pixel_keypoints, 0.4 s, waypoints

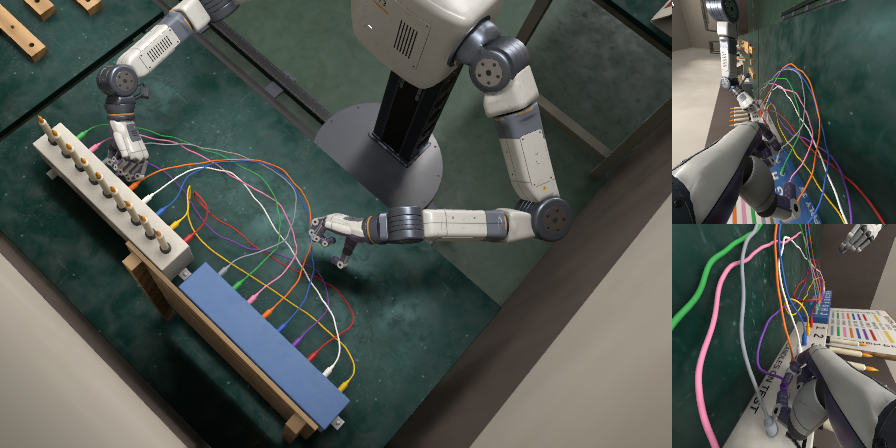R -508 -112 1542, -55 74 39, 77 63 -10, 1, tips 18 35 106, 19 58 107, 6 45 63, -10 42 56, -22 41 51. L -31 63 1461, -57 70 44, 66 70 -26, 32, tips 16 -14 108, 16 -79 109, 6 -44 74, -10 -40 66, -22 -39 59. Base. Camera 1490, 9 -35 -93

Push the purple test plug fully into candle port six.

R302371497277429497282435497t501516491i503485491m500500500r500502499l500501499 L516484500494555500477527501t500500500i501500500m500500500r500500500l500500500 B500500500
